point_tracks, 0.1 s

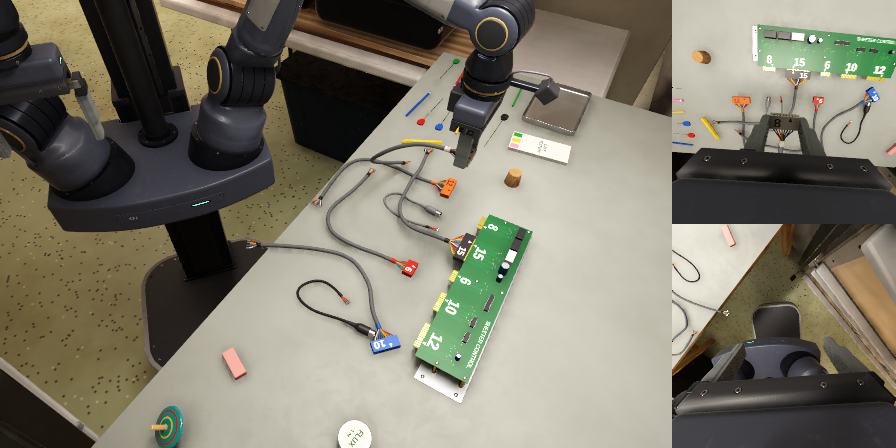R -392 -118 636, 0 65 76, -95 24 -21, 110. L 220 -121 784, 0 65 76, -52 65 -56, 39. Camera 739, 0 -65 -76
0: (2.8, 56.4, 0.545)
1: (99.9, 127.9, 0.650)
2: (-2.2, 146.9, 0.623)
10: (482.3, 89.6, 0.693)
11: (458.7, 161.4, 0.768)
12: (471.5, 141.7, 0.801)

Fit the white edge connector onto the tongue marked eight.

0: (2.7, 56.4, 0.546)
1: (99.8, 127.9, 0.650)
2: (-2.3, 146.9, 0.623)
10: (483.3, 109.5, 0.734)
11: (462.0, 174.1, 0.811)
12: (472.0, 158.0, 0.839)
